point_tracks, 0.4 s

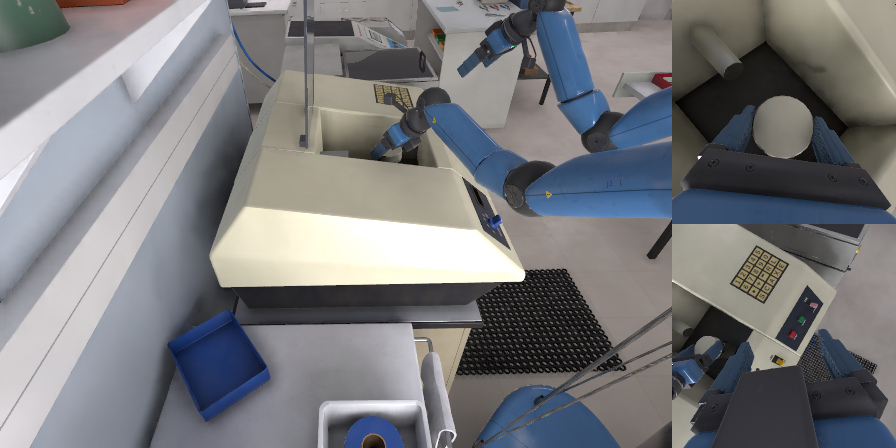R 377 -428 1034, -37 25 89, 78 -44 45, 94. L 144 -208 1069, -35 28 89, 78 -44 44, 79. Camera 1672, -4 -75 -66
0: (508.9, 33.8, 0.927)
1: (461.1, 70.1, 1.009)
2: (487.2, 59.3, 1.060)
10: (408.9, 126.6, 0.961)
11: (399.1, 142.3, 1.091)
12: (373.4, 154.7, 1.047)

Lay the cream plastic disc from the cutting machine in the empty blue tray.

0: (509.3, 33.7, 0.926)
1: (461.4, 70.0, 1.008)
2: (487.5, 59.2, 1.059)
10: (415.4, 107.5, 0.916)
11: (403.0, 126.8, 1.043)
12: (379.1, 137.8, 1.003)
